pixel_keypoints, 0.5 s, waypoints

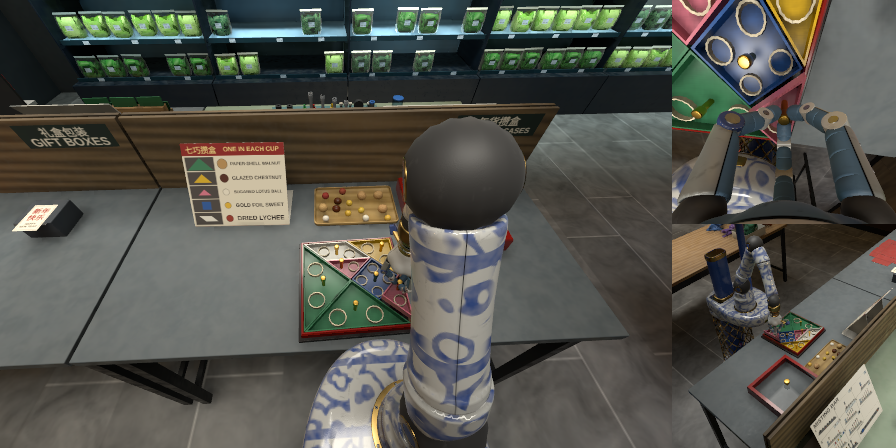R 171 155 744, 1 67 74, 96 19 -19, 9, tips 0 -12 145, 11 6 145, -11 6 145. Base. Camera 750, 0 -65 -76

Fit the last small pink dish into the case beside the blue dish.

R571547504558585503566587505t500515492i482490488m519489487 B500500500
